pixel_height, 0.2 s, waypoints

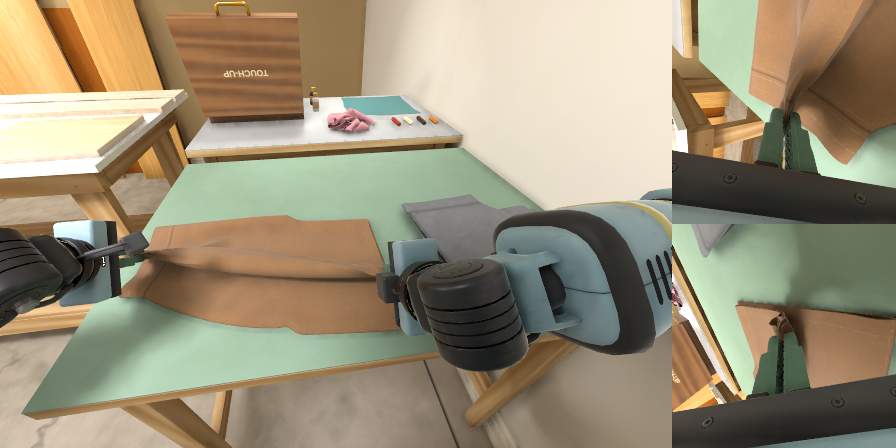R 90 330 280, -11 66 75, 10 76 -65, 3. L -358 333 323, -12 65 75, 9 76 -64, 5. Base. Head -9 39. Camera 390, 0 63 78, 100 0 0

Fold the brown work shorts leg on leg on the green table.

R392284044500500500497 L135261045501500500497 B500500500
